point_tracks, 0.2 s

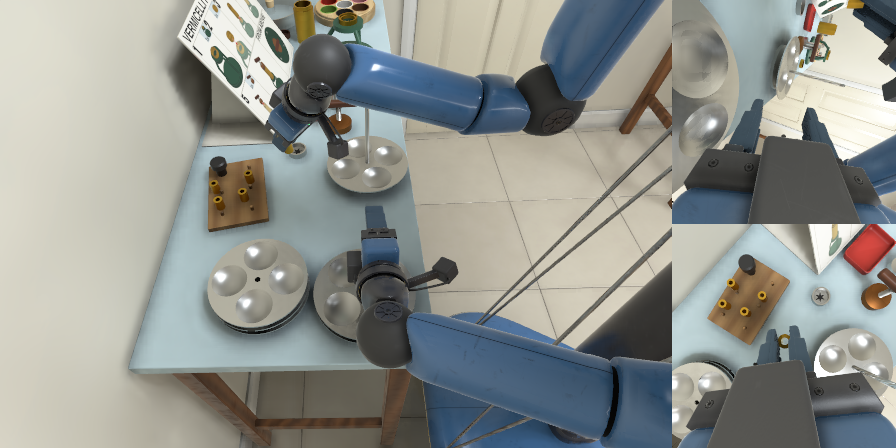R -91 -152 722, -33 22 92, 61 -69 39, 16. L 62 8 656, 1 -54 84, -5 -84 -54, 52. Base. Camera 1442, -6 -61 -79
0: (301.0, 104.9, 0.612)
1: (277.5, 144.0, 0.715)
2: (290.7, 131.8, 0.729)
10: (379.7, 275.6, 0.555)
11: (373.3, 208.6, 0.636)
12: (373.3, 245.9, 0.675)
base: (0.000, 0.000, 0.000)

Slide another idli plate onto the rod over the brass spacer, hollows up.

0: (316.3, 81.4, 0.591)
1: (298.9, 118.2, 0.704)
2: (307.5, 112.0, 0.709)
10: (364.5, 304.3, 0.515)
11: (364.9, 230.4, 0.600)
12: (364.2, 271.2, 0.638)
